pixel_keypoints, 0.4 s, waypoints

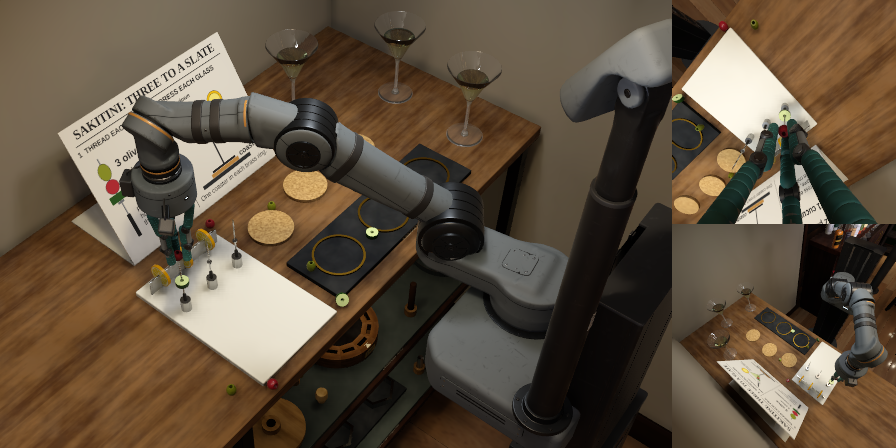R -280 51 1601, 0 69 73, -63 57 -54, 17. Camera 1369, 1 -69 -73

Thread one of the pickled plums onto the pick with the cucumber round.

R336491517350553515337569517
